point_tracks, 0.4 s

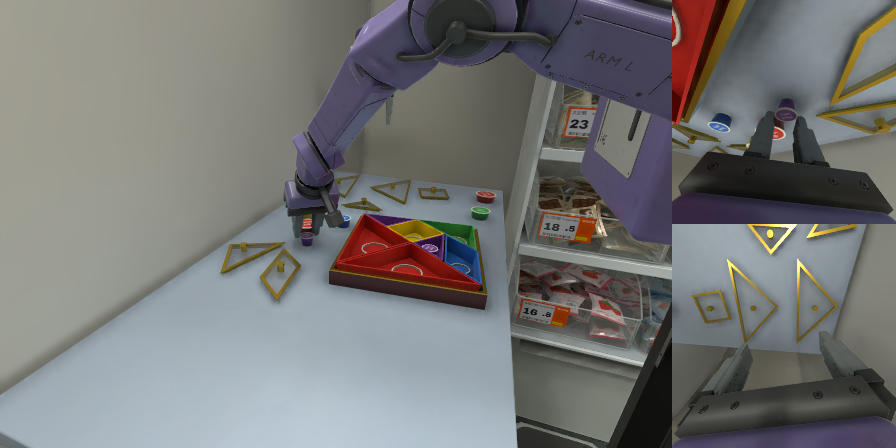R 95 -298 1063, -1 92 40, -100 -5 8, 94. L -62 8 776, -16 62 77, -95 11 -29, 29. Base. Camera 355, 1 -92 -40
0: (370.5, 72.5, 1.015)
1: (388.7, 118.5, 1.058)
2: (348.4, 117.6, 1.068)
10: (311.7, 187.0, 0.684)
11: (293.4, 228.5, 0.769)
12: (316.5, 225.7, 0.783)
base: (0.000, 0.000, 0.000)

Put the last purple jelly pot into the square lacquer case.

10: (312.8, 176.5, 0.676)
11: (294.8, 219.5, 0.762)
12: (316.8, 217.0, 0.775)
